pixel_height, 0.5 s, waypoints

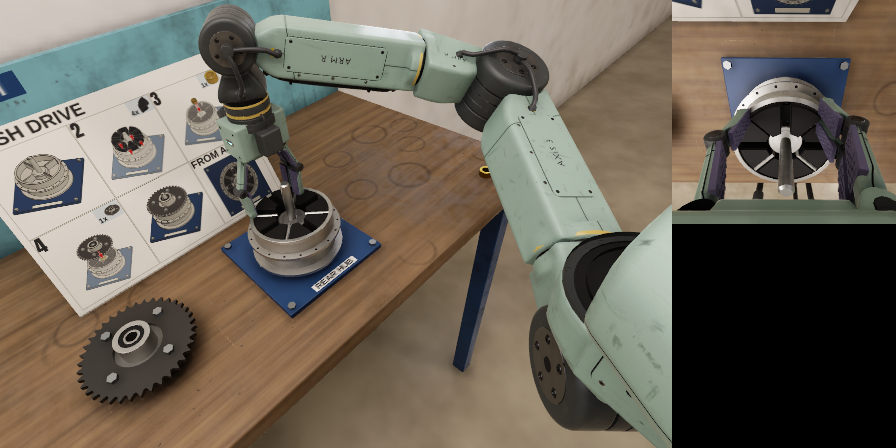R -147 389 506, 0 100 0, 73 0 68, 75. Base. Camera 492, -7 67 73, 99 10 0

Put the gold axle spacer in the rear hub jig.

R271194103500500500512 B500500500
